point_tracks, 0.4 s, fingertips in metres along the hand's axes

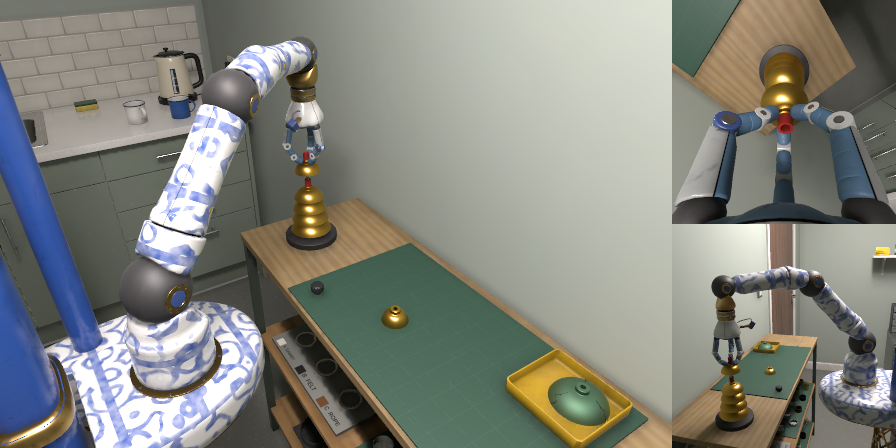R -73 -166 1209, 3 86 51, -73 -33 60, 17, tips 0 -15 145, 15 9 145, -15 8 145. Base. Camera 706, -3 -86 -51
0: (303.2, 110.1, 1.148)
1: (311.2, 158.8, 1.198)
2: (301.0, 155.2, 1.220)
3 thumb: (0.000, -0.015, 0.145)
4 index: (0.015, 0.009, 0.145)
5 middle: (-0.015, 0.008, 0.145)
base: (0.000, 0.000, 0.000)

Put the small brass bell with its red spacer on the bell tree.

0: (303.7, 121.1, 1.161)
1: (309.5, 168.0, 1.215)
2: (303.5, 165.7, 1.228)
3 thumb: (0.000, -0.007, 0.141)
4 index: (0.004, 0.002, 0.139)
5 middle: (-0.004, 0.003, 0.139)
